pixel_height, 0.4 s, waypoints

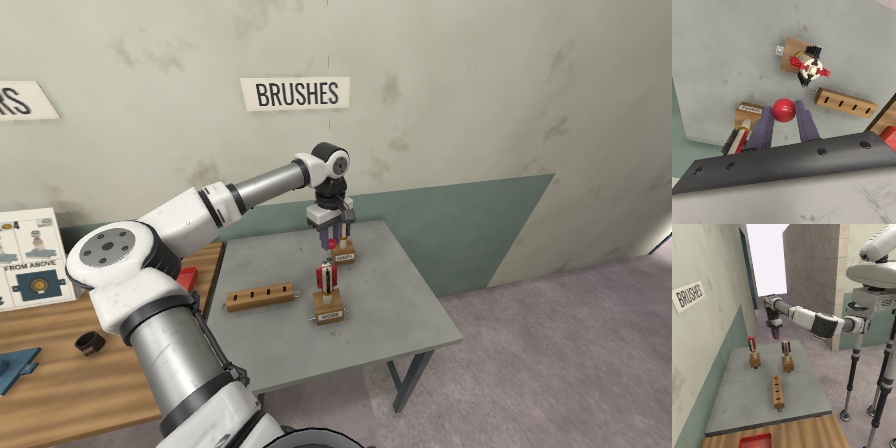R -14 392 460, 0 100 1, -75 0 -66, 30. Base. Camera 630, 0 59 81, 100 0 0

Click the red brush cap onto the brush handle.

R324252247499502500470
